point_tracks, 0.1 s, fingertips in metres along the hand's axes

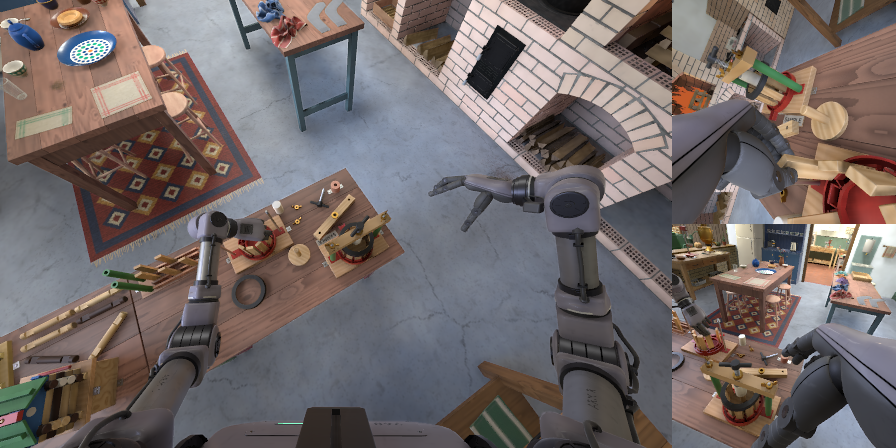R 292 -38 576, -42 55 72, -51 -80 32, 96, tips 15 -12 123, 26 105 124, 5 106 125, -16 106 122, -40 102 103. L -281 39 857, 4 2 100, -99 -11 5, 6, tips 15 -36 124, 21 -58 125, 5 -56 125, -12 -43 56, -28 -40 51. Base. Head 0 69. Camera 981, 0 -36 -93
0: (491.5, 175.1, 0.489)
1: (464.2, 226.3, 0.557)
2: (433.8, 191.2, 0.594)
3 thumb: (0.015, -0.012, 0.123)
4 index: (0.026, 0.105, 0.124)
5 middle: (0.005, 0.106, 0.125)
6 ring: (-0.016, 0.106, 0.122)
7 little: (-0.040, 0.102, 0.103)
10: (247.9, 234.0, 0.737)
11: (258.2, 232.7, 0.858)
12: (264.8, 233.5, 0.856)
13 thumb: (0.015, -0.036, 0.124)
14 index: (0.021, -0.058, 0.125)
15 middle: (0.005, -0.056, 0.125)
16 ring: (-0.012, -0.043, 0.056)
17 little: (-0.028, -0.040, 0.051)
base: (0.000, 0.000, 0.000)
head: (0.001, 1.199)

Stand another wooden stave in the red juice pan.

0: (491.4, 175.1, 0.489)
1: (464.1, 226.2, 0.558)
2: (433.7, 191.1, 0.594)
10: (248.5, 235.1, 0.745)
11: (259.4, 233.8, 0.866)
12: (264.5, 234.4, 0.865)
13 thumb: (0.017, -0.056, 0.116)
14 index: (0.020, -0.048, 0.121)
15 middle: (0.005, -0.044, 0.119)
